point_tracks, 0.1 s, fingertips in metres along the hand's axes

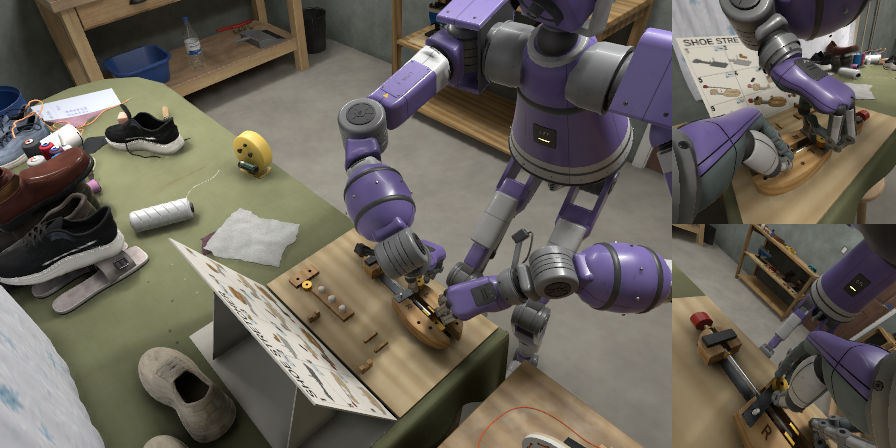R 173 117 1022, 10 71 70, 56 -62 55, 17, tips 15 27 124, 24 60 126, 6 60 126, -10 40 66. L 217 159 971, -22 38 90, 94 -18 30, 0, tips 15 -41 124, 22 -51 126, 4 -49 125, -11 -47 119. Base. Camera 1595, -8 -73 -68
0: (420.0, 240.1, 0.938)
1: (414.3, 286.0, 1.012)
2: (422.8, 273.6, 1.032)
3 thumb: (0.015, 0.027, 0.124)
4 index: (0.024, 0.060, 0.126)
5 middle: (0.006, 0.060, 0.126)
6 ring: (-0.010, 0.040, 0.066)
10: (474.1, 288.1, 0.863)
11: (449.9, 302.6, 0.974)
12: (441.1, 305.0, 0.968)
13 thumb: (0.015, -0.041, 0.124)
14 index: (0.022, -0.051, 0.126)
15 middle: (0.004, -0.049, 0.125)
16 ring: (-0.011, -0.047, 0.119)
base: (0.000, 0.000, 0.000)

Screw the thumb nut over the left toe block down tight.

0: (419.1, 240.0, 0.940)
1: (414.2, 282.2, 1.020)
2: (422.3, 277.9, 1.026)
3 thumb: (0.016, 0.040, 0.121)
4 index: (0.023, 0.056, 0.124)
5 middle: (0.006, 0.054, 0.123)
6 ring: (-0.010, 0.040, 0.064)
10: (474.3, 291.4, 0.868)
11: (450.7, 304.7, 0.980)
12: (441.9, 307.2, 0.974)
13 thumb: (0.016, -0.045, 0.123)
14 index: (0.021, -0.047, 0.124)
15 middle: (0.004, -0.050, 0.124)
16 ring: (-0.012, -0.052, 0.122)
